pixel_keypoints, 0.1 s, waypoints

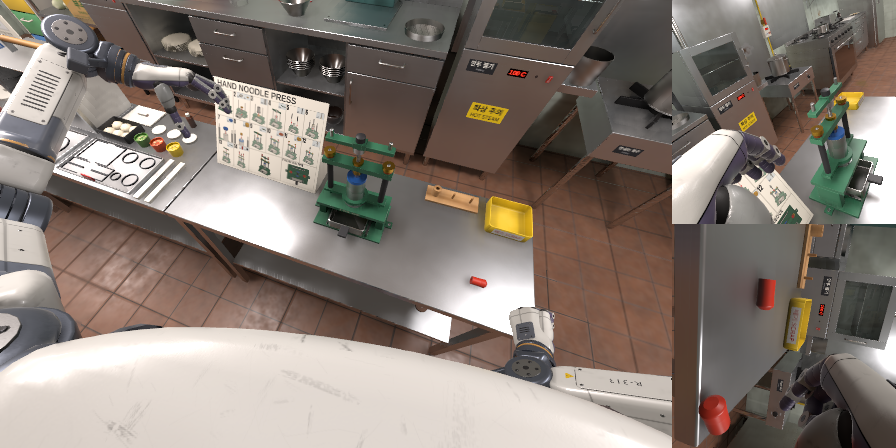R 484 249 615, 82 24 52, -9 -84 53, 26, tips 15 19 124, 15 75 126, 6 44 74, -10 41 66, -21 39 60. L -290 -232 572, 39 65 65, -84 54 -3, 90, tips 15 6 124, 20 -99 125, 4 -99 125, -12 -99 121, -28 -99 105. Base. Head 9 58. Camera 1505, 0 -53 -85

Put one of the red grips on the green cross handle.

R674652517701667518693642512t500500500i500500500m500500500r500500500l500500500 L325258500347364499392323501t500500500i500499500m500501500l500501500 B500500500 E500500
